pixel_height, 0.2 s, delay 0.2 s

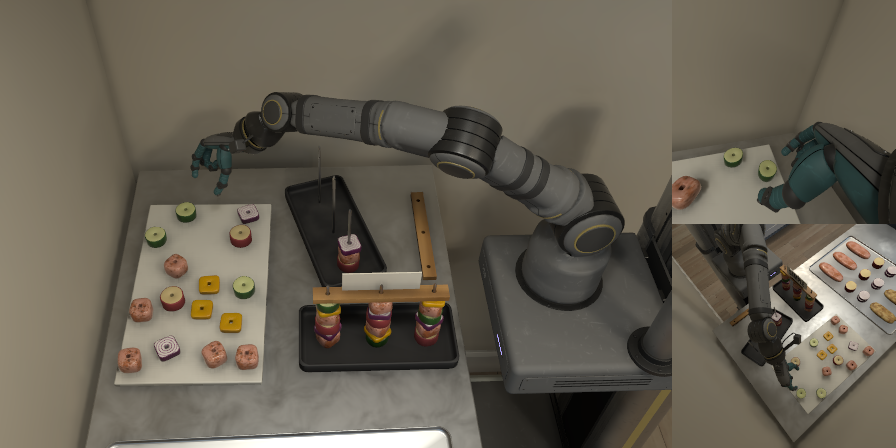R -222 933 929, -34 87 -36, -72 1 70, 33, tips 13 8 104, 12 71 105, 5 36 62. Base. Camera 1055, 1 75 66, 100 -1 0

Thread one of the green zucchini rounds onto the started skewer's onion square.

R195192065500518501501t500500500i500500500m500500500 B500500500
